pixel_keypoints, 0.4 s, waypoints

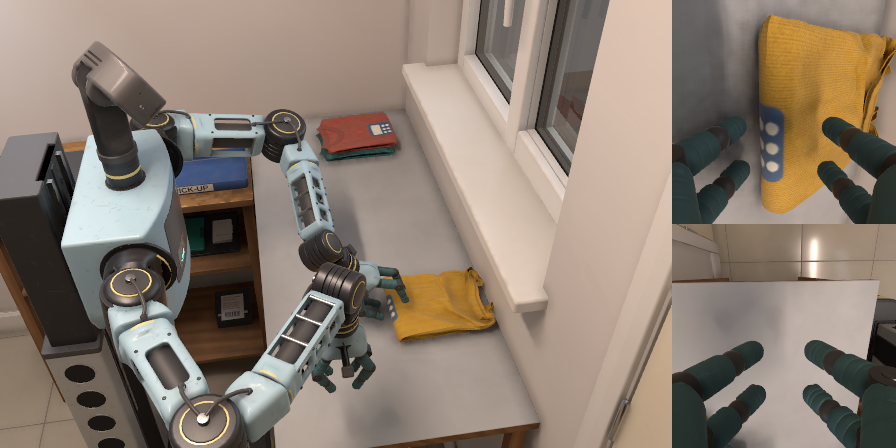R 12 268 1196, 3 76 64, -99 11 -9, 28, tips 18 -22 131, 19 22 131, -19 22 131, -19 -22 131. L 115 165 1463, 66 51 56, 74 -57 -35, 52, tips 18 34 131, 19 -34 131, -19 -34 131, -19 34 131. Base. Camera 1119, -3 -76 -65

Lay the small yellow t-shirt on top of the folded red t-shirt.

R504658500520722500491727500t500500500i500499500m500499500r500500500 L524576504573600503544629505t500500500i500500500m500499500r500501500 B500500500
